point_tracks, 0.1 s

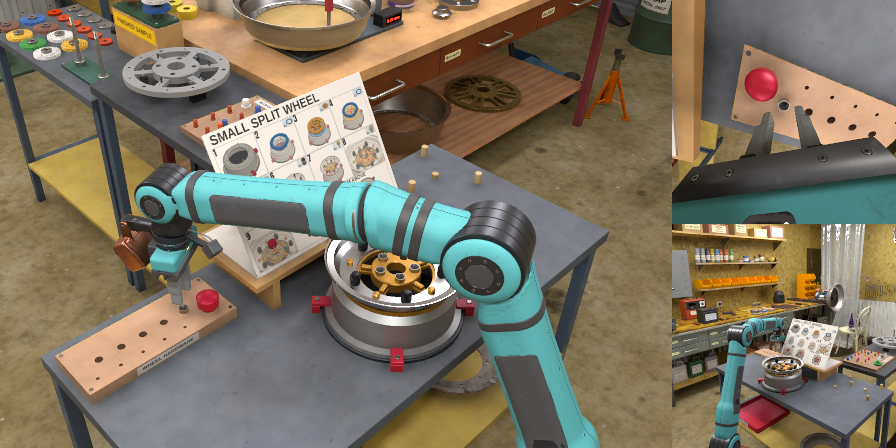R -292 126 1377, -2 80 60, -21 59 -78, 30. Base. Camera 986, 2 -80 -60
0: (172.6, 240.2, 1.304)
1: (185.0, 281.4, 1.397)
2: (175.0, 299.1, 1.357)
base: (0.000, 0.000, 0.000)

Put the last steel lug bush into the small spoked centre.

0: (173.1, 243.9, 1.310)
1: (185.3, 284.7, 1.402)
2: (175.4, 302.4, 1.362)
